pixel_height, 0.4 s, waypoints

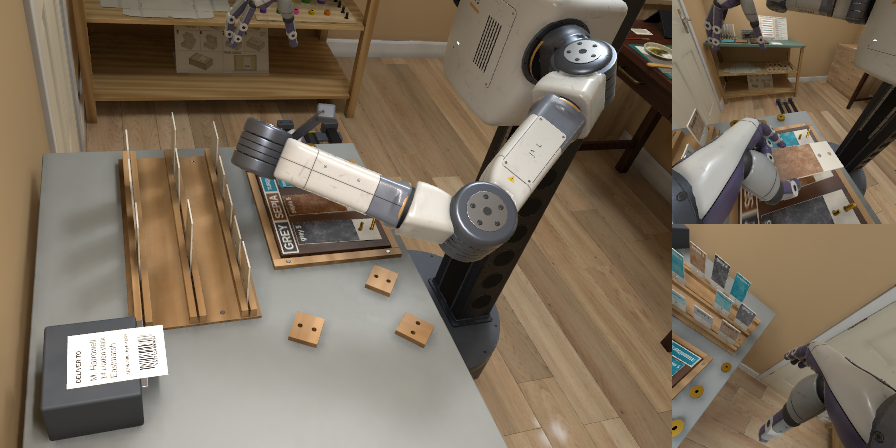R -47 539 1086, 0 100 0, -95 0 -30, 96, tips 15 -12 123, 21 106 124, 4 106 125, -13 107 122, -28 104 102. L 80 648 836, 61 77 19, 30 -1 -95, 32, tips 15 -15 124, 15 -80 125, 6 -45 66, -10 -42 59, -22 -40 54. Camera 731, 11 67 74, 99 -17 0

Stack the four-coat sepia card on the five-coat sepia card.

R263040192 L318176074501500496485t500494499i500506499m500500500r500500500l501500501
